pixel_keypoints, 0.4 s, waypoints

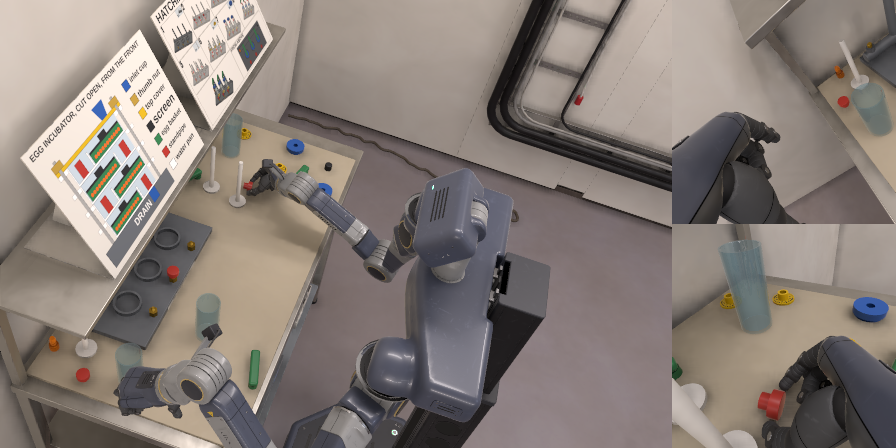R -241 -110 1996, -76 37 54, 12 -74 66, 21, tips 15 21 124, 15 72 125, 6 43 74, -10 40 66, -21 39 59. L -347 328 1275, -17 64 75, 95 32 -6, 72, tips 15 12 123, 15 -106 124, 7 -44 75, -10 -40 66, -21 -39 60. Base. Camera 2344, 17 -64 -75

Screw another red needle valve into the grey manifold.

R445417501414448502417437500t500504500i500494500m500500500r500500500l501500499 L309717500337777500288750500t500500500i500500500m500500500r500500500l500501500 B500500500
